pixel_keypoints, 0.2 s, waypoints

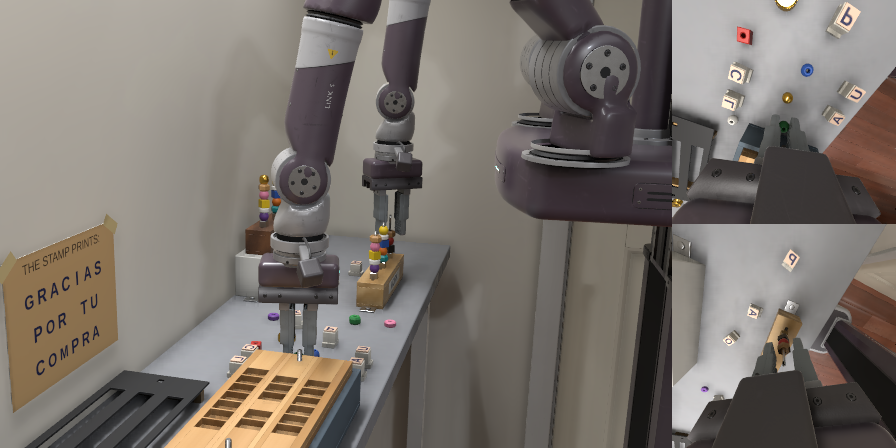R 97 7 1396, -2 97 23, 95 -6 32, 26. L -47 161 979, -2 97 23, 100 2 0, 14. Base. Camera 424, 2 -97 -23

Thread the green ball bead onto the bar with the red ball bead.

R555381496540483496567481497 L471495516481633516458633515 B500500500
